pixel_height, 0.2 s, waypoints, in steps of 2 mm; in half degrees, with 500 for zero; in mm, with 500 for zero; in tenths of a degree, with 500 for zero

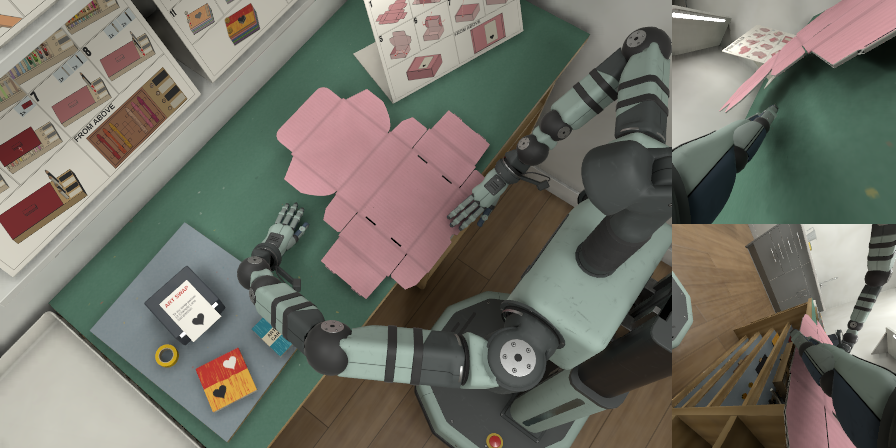R 276 1355 631, -34 94 9, -64 -16 -75, 27, tips 46 87 63, 23 121 80, 2 132 81, -16 124 79. L -167 1330 531, 7 97 22, -29 23 -93, 25, tips 46 -87 63, 23 -121 81, 4 -129 86, -15 -122 82. Base. Camera 2119, -4 92 40, 100 4 0

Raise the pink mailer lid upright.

R472205380502500498498t500500500i500499501m503496506r502497504 L288242395t500500500i500500500r500500500 B500500500
